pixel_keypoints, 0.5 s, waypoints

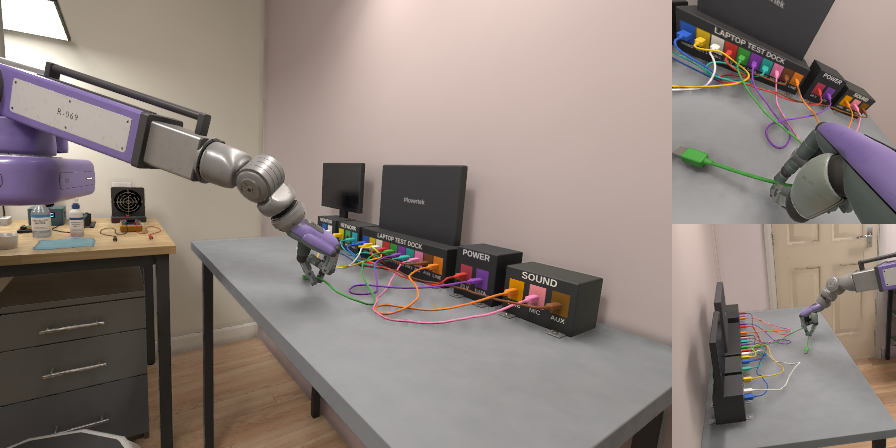R -36 109 710, -7 95 32, 99 2 15, 0, tips 15 41 122, 17 51 120, 7 32 70, -8 29 64, -17 31 56. Base. Camera 248, 5 -99 -14

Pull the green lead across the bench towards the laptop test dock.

R484510485475595485488595486t503516493i502486494m500500500r500500500l501500501 B500500500
